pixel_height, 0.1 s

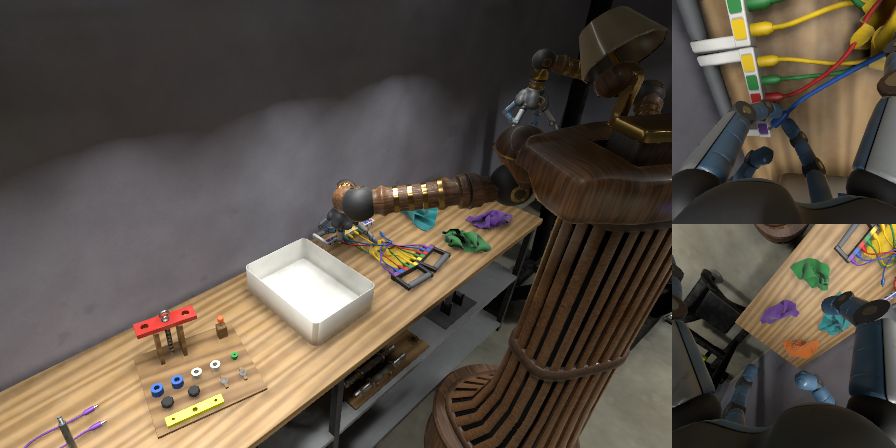R 795 643 1749, 0 100 0, -69 0 72, 163, tips 0 -148 155, 79 1 179, 0 35 132, -80 0 179. L 80 1118 1622, -1 98 21, 99 5 -15, 163, tips 0 149 155, 18 1 179, 0 -34 132, -10 -1 175. Base. Camera 1170, 3 54 84, 100 -5 0

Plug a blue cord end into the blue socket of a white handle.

R522131527500500500499t500500500i501501500m500500500r500500500 L338236051508484499500t500500500i489499494m500501500r511501493 B500500500
